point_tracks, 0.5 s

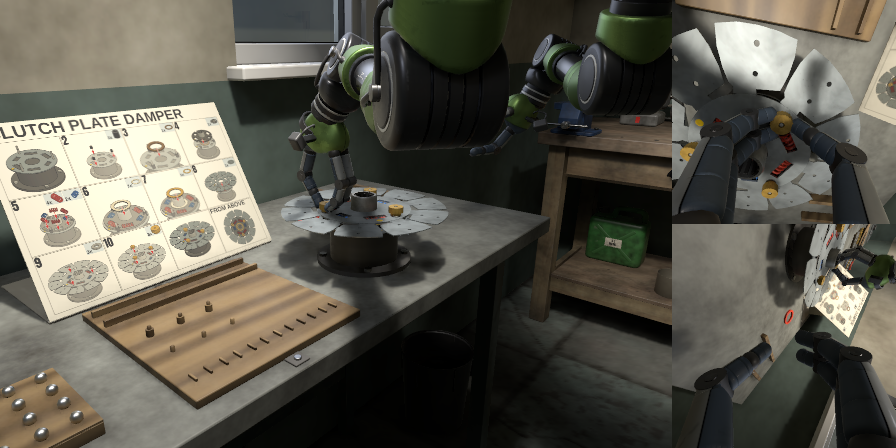R 296 -173 1093, -83 56 0, -40 -60 -69, 26, tips 0 -23 146, 12 21 147, -12 21 147. L -18 -39 882, 2 95 32, -78 -19 60, 12, tips 0 15 144, 12 -16 146, -12 -13 145. Base. Camera 347, -1 -95 -32
0: (520.1, 110.7, 1.094)
1: (475.8, 149.6, 1.109)
2: (471.2, 134.3, 1.077)
3: (0.000, -0.023, 0.146)
4: (0.012, 0.021, 0.147)
5: (-0.012, 0.021, 0.147)
10: (323.0, 130.0, 0.844)
11: (317.5, 198.6, 0.892)
12: (332.0, 201.6, 0.872)
13: (0.000, 0.015, 0.144)
14: (0.012, -0.016, 0.146)
15: (-0.012, -0.013, 0.145)
base: (0.000, 0.000, 0.000)

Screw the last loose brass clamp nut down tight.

0: (520.2, 110.6, 1.093)
1: (476.0, 149.5, 1.108)
2: (471.3, 134.1, 1.076)
5: (-0.012, 0.020, 0.146)
10: (323.3, 129.7, 0.844)
11: (320.9, 198.7, 0.889)
12: (328.7, 200.9, 0.875)
13: (0.000, -0.006, 0.134)
14: (0.012, 0.000, 0.139)
15: (-0.012, 0.000, 0.140)
